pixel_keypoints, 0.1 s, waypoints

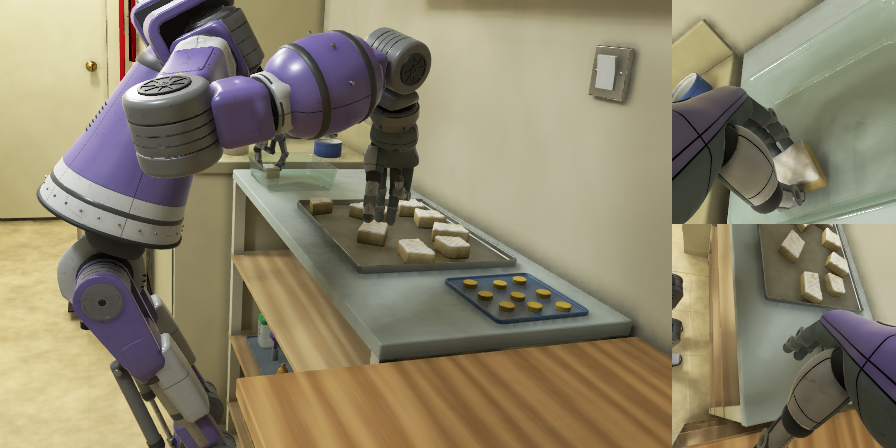R 58 -13 969, -14 99 4, 25 0 97, 96, tips 15 -12 123, 23 106 124, 6 106 125, -10 40 66. L -181 -160 1893, -7 95 29, -85 9 -51, 36, tips 15 -20 124, 24 -71 125, 6 -71 125, -10 -43 56. Base. Camera 441, 7 -95 -29

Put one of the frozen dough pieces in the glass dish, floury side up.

R552358500532484500548485500t500500500i499500500m500500500r500500500 L436347500426413502441411498t501485497i499509498m501506498r500500500 B500500500
